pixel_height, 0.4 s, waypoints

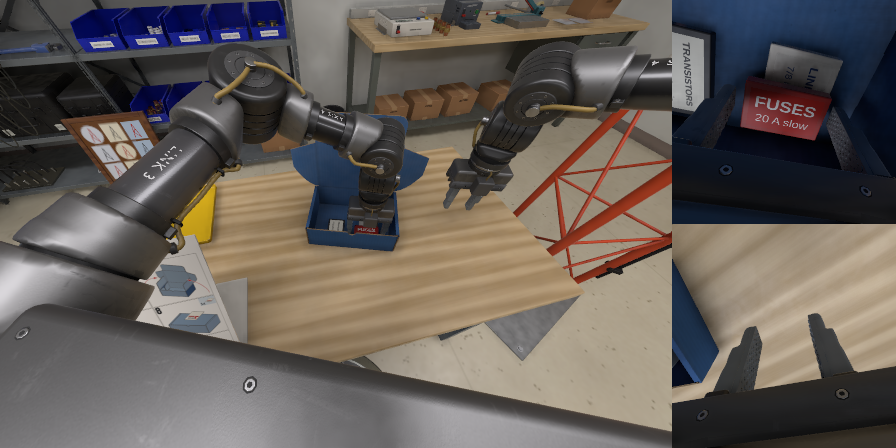R 309 424 377, 1 100 2, 99 0 -11, 44. L 88 532 369, 0 100 0, 100 0 -10, 84. Base. Head 10 54. Camera 560, 0 80 59, 100 0 0

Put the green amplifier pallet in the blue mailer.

R457203136 L363216093 B500500500
